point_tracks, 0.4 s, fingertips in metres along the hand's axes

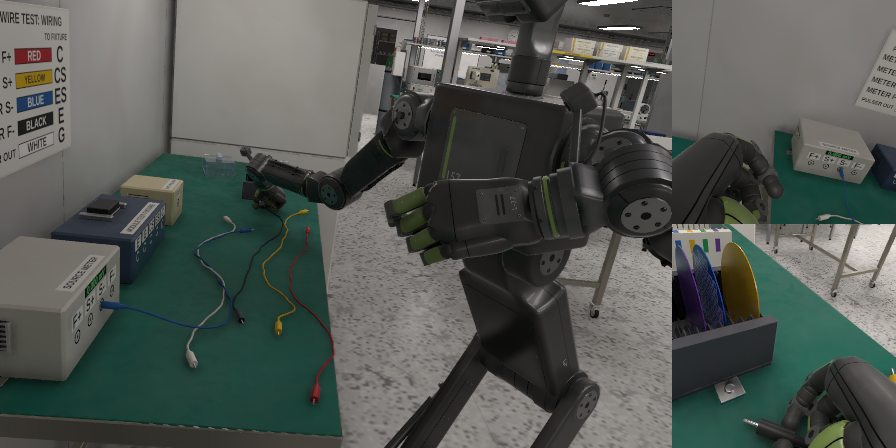R -234 -46 1730, -45 69 57, 71 -12 70, 1, tips 18 36 105, 19 58 106, 6 45 63, -10 42 56, -22 42 51. L 87 2 608, -43 28 86, 90 8 43, 14, tips 17 -27 107, 18 -67 108, 6 -44 74, -10 -40 66, -21 -39 60. Base. Camera 512, 13 -94 -31
0: (275.6, 180.4, 1.662)
1: (258.3, 208.8, 1.723)
2: (263.6, 208.1, 1.738)
3 thumb: (0.018, 0.036, 0.105)
4 index: (0.019, 0.058, 0.106)
5 middle: (0.006, 0.045, 0.063)
6 ring: (-0.010, 0.042, 0.056)
7 little: (-0.022, 0.042, 0.051)
10: (485.2, 189.6, 0.505)
11: (426.0, 226.3, 0.615)
12: (400.3, 224.1, 0.601)
13 thumb: (0.017, -0.027, 0.107)
14 index: (0.018, -0.067, 0.108)
15 middle: (0.006, -0.044, 0.074)
16 ring: (-0.010, -0.040, 0.066)
17 little: (-0.021, -0.039, 0.060)
base: (0.000, 0.000, 0.000)

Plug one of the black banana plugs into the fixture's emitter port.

0: (276.7, 172.1, 1.639)
1: (256.6, 202.4, 1.685)
2: (261.3, 202.3, 1.701)
3 thumb: (0.018, 0.042, 0.102)
4 index: (0.020, 0.052, 0.104)
6 ring: (-0.011, 0.043, 0.056)
7 little: (-0.022, 0.042, 0.050)
10: (483.1, 188.6, 0.506)
11: (424.5, 225.6, 0.616)
12: (398.8, 223.3, 0.602)
14 index: (0.018, -0.068, 0.108)
